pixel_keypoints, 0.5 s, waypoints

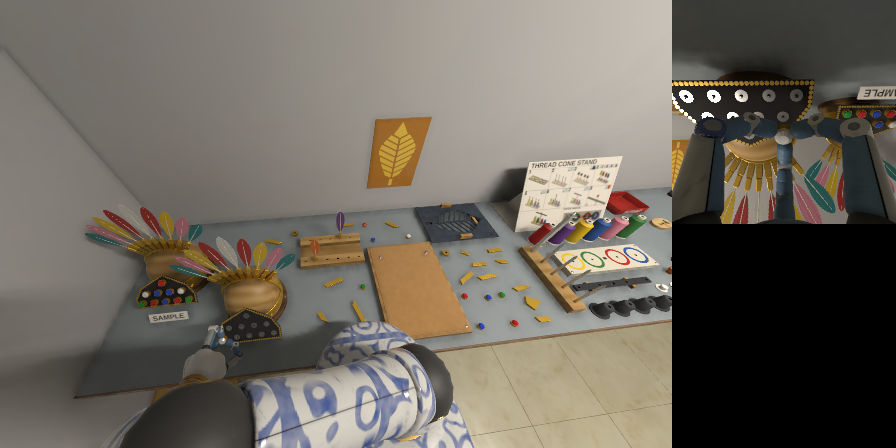R -311 315 620, -9 -17 98, -89 -42 -16, 16, tips 0 -17 131, 13 9 130, -13 9 131. Base. Camera 1609, 0 -67 -74

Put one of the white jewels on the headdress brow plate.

R373701561396656548389653552t500505497i494495496m506497496 B500500500
